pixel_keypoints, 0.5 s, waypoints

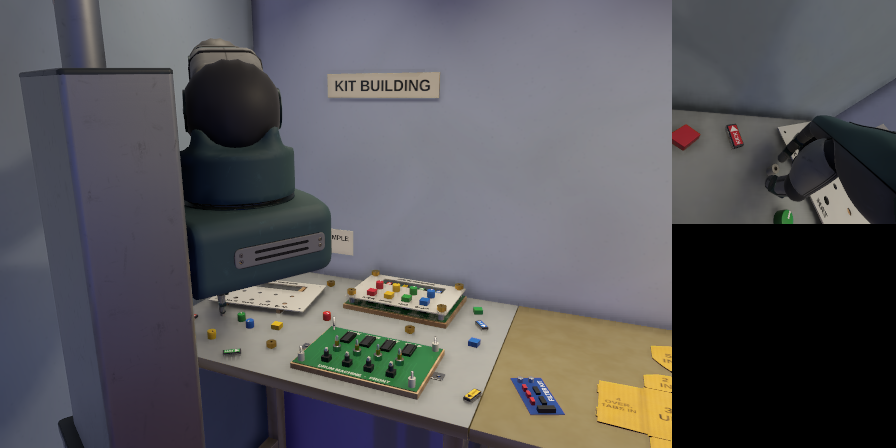R -273 192 1305, 1 97 26, -25 -25 94, 14, tips 16 26 124, 15 66 126, 6 44 74. Base. Camera 550, -1 -97 -26

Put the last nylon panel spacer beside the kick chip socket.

R383554504386627509386622500t499507500i501487500m500500500 B500500500
